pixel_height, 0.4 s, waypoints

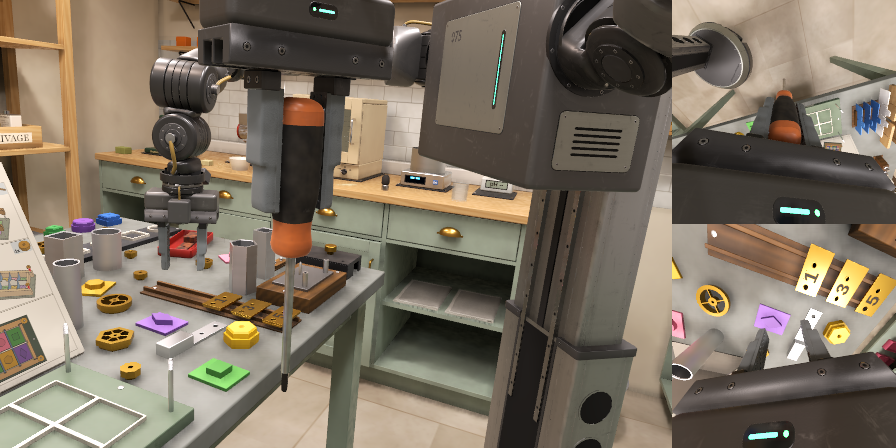R -237 282 801, 0 100 0, 99 0 13, 46. L -24 59 321, 0 100 0, -82 0 -57, 29. Base. Camera 388, 2 24 97, 100 -7 0

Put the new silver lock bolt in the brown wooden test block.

R179285098500563500500 L292189329500500500471 B500500500
